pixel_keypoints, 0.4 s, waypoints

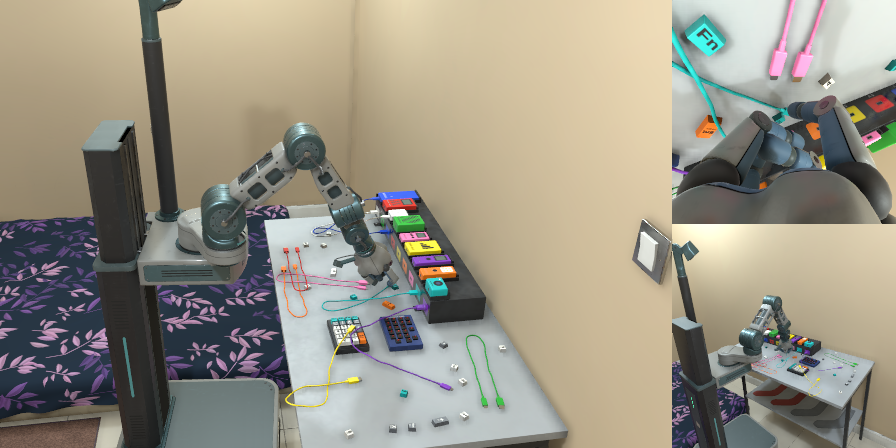R 144 165 2032, 37 59 72, 60 -74 29, 0, tips 0 21 128, 20 0 157, 0 -19 96, -19 0 157. Base. Camera 1115, 2 -89 -46

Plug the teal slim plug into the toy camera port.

R534556501543592502547583502t500506493i500500500m500495502r500500500
